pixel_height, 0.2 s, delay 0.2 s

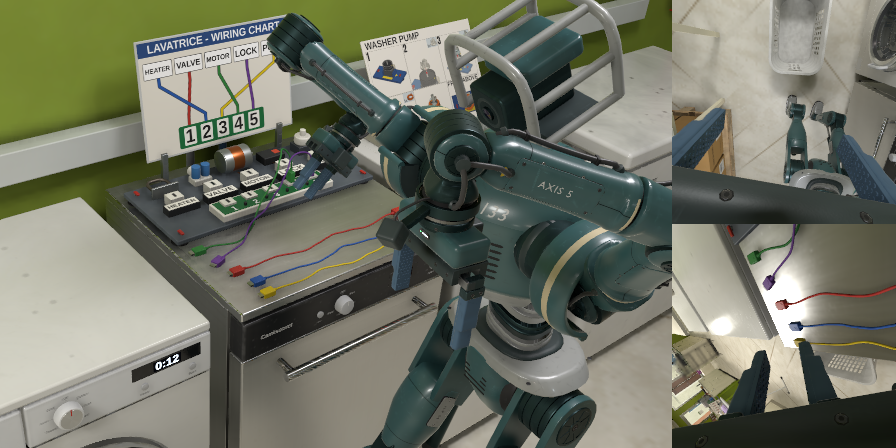R 4 919 1616, -56 69 -45, 63 71 31, 30. L 155 604 806, 0 100 0, -49 0 87, 110. Base. Camera 1081, 4 53 85, 100 -8 0

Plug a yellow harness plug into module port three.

R297224118455543478500 L429306476 B500500500
